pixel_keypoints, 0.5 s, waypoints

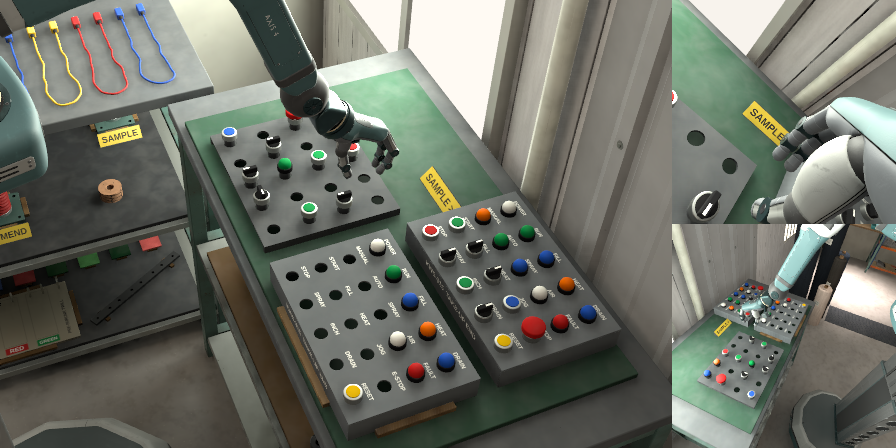R 46 -98 1660, -2 69 72, 92 -27 28, 40, tips 15 19 124, 22 74 125, 4 74 126. Camera 1276, 2 -69 -72

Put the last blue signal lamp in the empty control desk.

R502233578488322572512304576t500500500i500500500m500501500
